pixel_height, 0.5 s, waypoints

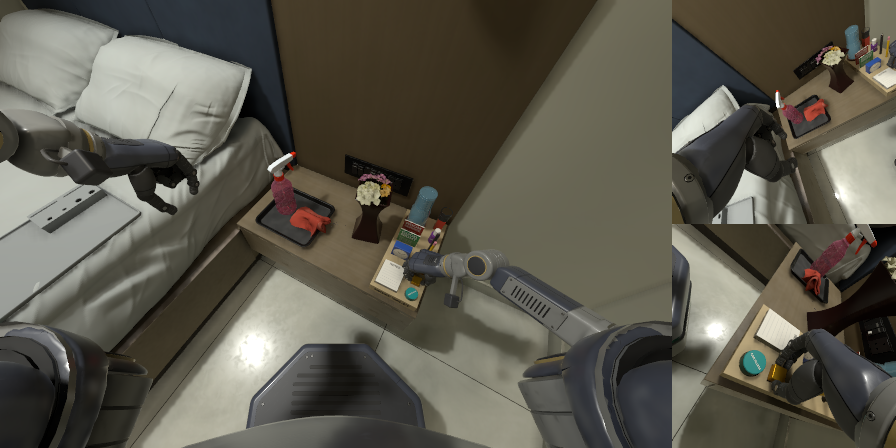R 244 702 296, 7 100 2, -82 5 57, 22, tips 14 25 124, 24 61 125, 6 63 125, -10 43 56, -22 42 51. L -273 324 288, 0 100 0, -43 0 -91, 20, tips 15 -22 124, 15 -72 126, 6 -43 74, -10 -40 66, -22 -39 60. Base. Head 0 54. Camera 754, 0 81 58, 100 0 0

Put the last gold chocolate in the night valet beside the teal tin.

R415278050499500507485t500513497i499496499m499493497r500500500l501499501 L181197430500500500501t500500500i500500500m500500499r500500501l500500500 B500500500
